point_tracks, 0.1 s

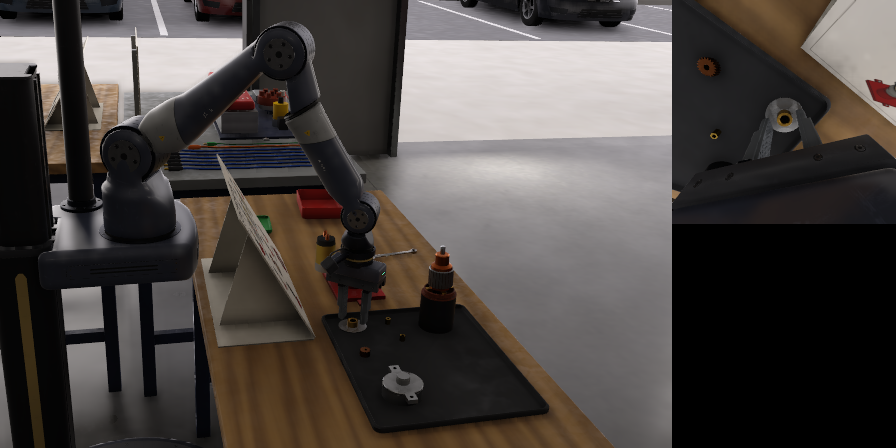R 35 185 1592, -6 93 37, -91 -20 37, 36. Base. Camera 783, 4 -93 -36
0: (356.1, 260.2, 1.548)
1: (364.9, 317.1, 1.582)
2: (339.8, 310.3, 1.603)
base: (0.000, 0.000, 0.000)

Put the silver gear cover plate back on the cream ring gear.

0: (355.5, 264.2, 1.551)
1: (364.4, 321.0, 1.585)
2: (339.3, 314.2, 1.605)
